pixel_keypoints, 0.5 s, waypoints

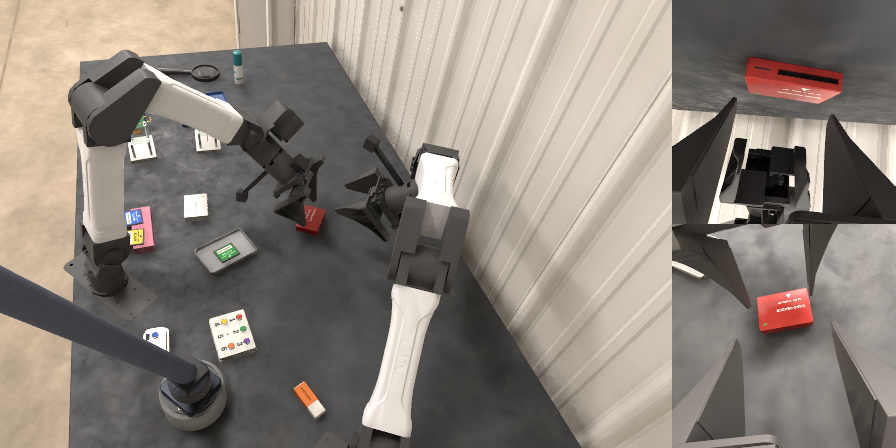R 19 -56 1008, -79 23 57, 27 -71 66, 75. L -65 -31 1058, 66 62 41, 27 -71 65, 75. Camera 800, 8 -67 -73

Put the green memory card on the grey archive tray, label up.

R557435500502483500514438500 L430429513475461512462505512
